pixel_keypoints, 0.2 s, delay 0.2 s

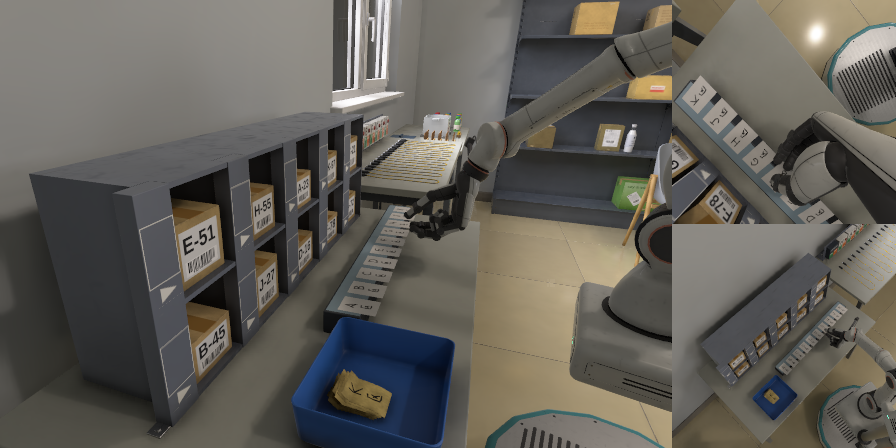R 212 -10 1094, -89 33 31, 43 83 35, 15, tips 22 48 177, 33 85 178, 9 85 177, -14 57 94, -31 56 84. Base. Camera 485, 1 -93 -36

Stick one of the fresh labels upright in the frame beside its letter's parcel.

R624465511579480524585496520t500500500i500500500m500500500r500500500l500500500 B500500500
